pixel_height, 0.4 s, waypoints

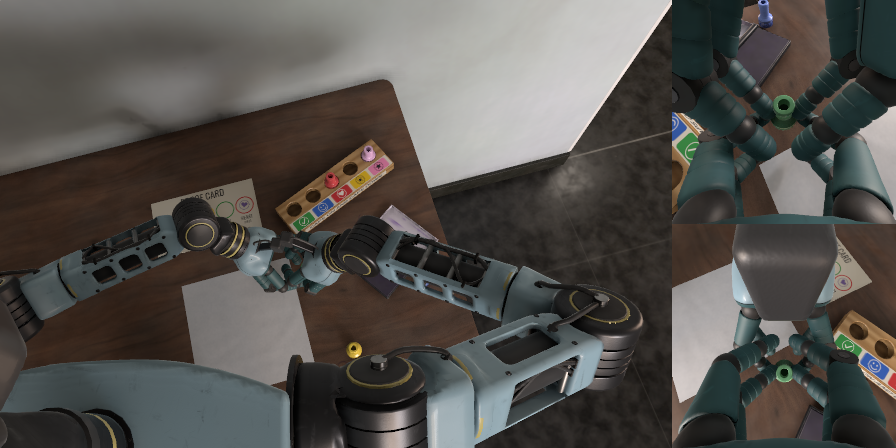R -132 922 275, -57 81 13, 22 0 98, 9, tips 19 -12 131, 19 13 131, -19 14 129, -19 -13 129. L -137 963 276, 65 75 -15, -22 0 -97, 26, tips 18 21 131, 19 -22 131, -19 -22 131, -19 21 131. Base. Camera 998, -7 93 35, 100 7 0

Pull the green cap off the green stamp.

Rt500499500i500501500m500484493r500516493 L298269036500500500497t500497499i500506498m500510499r500489498 B500500500
